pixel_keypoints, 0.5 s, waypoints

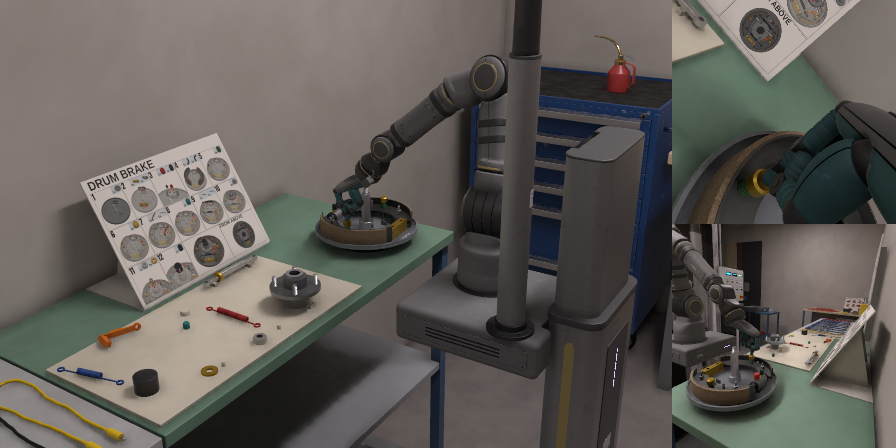R 27 -18 1962, 3 92 39, -85 -18 50, 0, tips 18 37 68, 15 38 104, 5 37 63. Base. Camera 1689, -3 -92 -38

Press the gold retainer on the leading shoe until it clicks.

R511423502516495502509493502t500500499i500502501m500500500 B500500500
